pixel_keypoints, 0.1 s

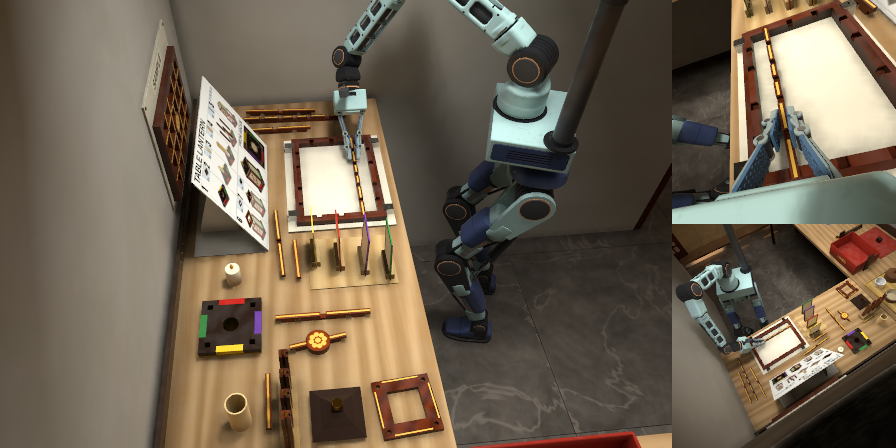R 52 -211 1724, 7 100 3, -100 7 -5, 12. Base. Camera 1173, 0 -67 -74

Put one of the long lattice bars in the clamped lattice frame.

R513333500525392500508393500
